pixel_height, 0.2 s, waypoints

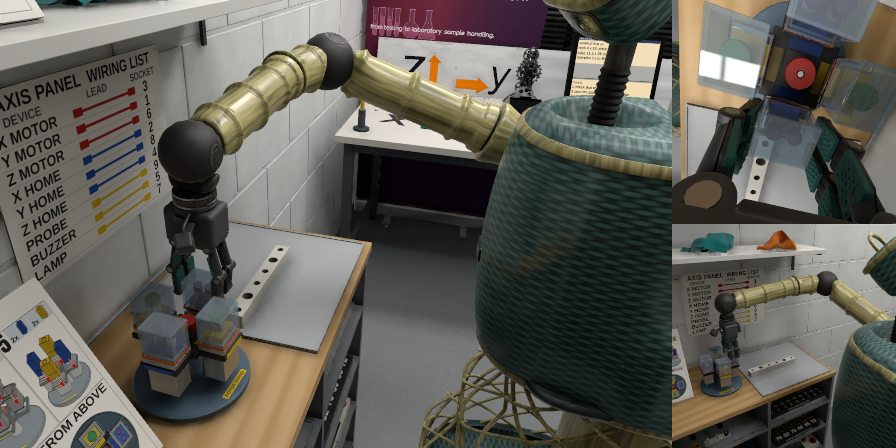R -199 493 696, -3 100 6, -95 -4 29, 54. Camera 653, 2 48 88, 100 -3 0

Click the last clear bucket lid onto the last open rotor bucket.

R202282159499500500490
